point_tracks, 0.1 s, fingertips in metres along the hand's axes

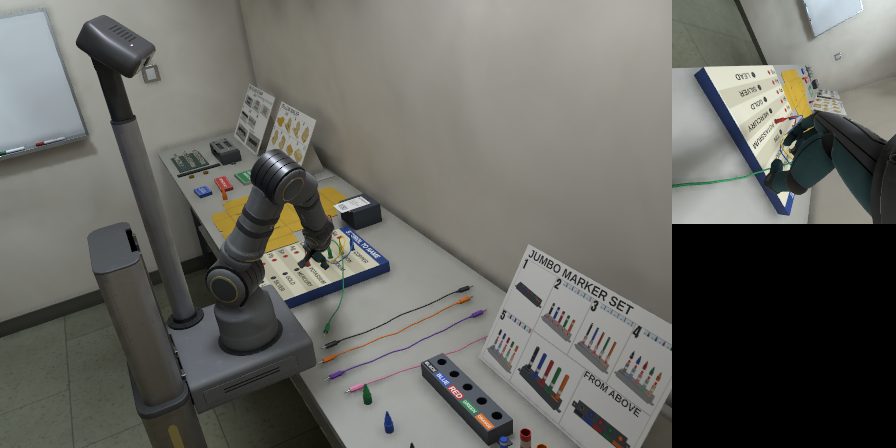R -42 112 1653, 36 70 62, -52 -40 75, 13, tips 14 21 91, 14 58 91, 5 36 63. Base. Camera 981, -14 -88 -45
0: (303.1, 233.3, 1.579)
1: (323.0, 266.0, 1.640)
2: (316.9, 260.6, 1.665)
3 thumb: (0.014, 0.021, 0.091)
4 index: (0.014, 0.058, 0.091)
5 middle: (0.005, 0.036, 0.063)
base: (0.000, 0.000, 0.000)

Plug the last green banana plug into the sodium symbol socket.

0: (310.9, 238.2, 1.570)
1: (324.6, 273.2, 1.632)
2: (317.1, 268.1, 1.655)
4 index: (0.014, 0.058, 0.092)
5 middle: (0.005, 0.037, 0.063)
